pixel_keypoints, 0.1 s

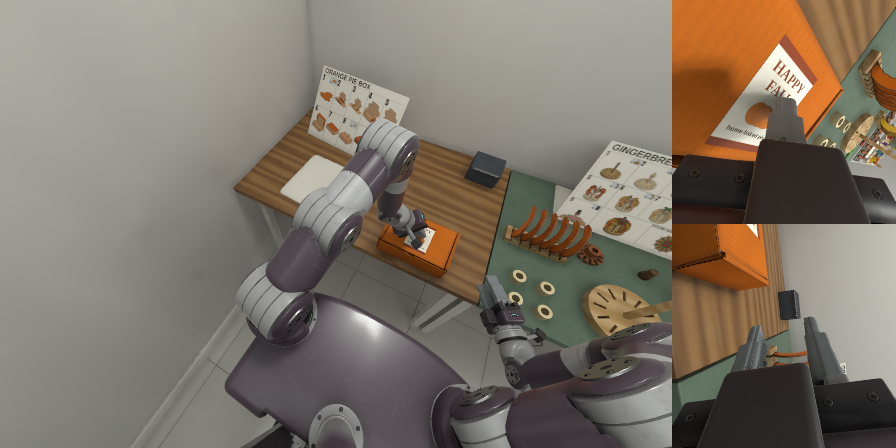R 423 169 714, 1 -74 67, 3 -67 -74, 41. L 287 32 857, 63 33 70, 77 -40 -51, 0. Base. Camera 836, 0 -54 -84

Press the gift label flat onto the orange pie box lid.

R668654498644596499654580499 L565502486585518487579521487 B500500500
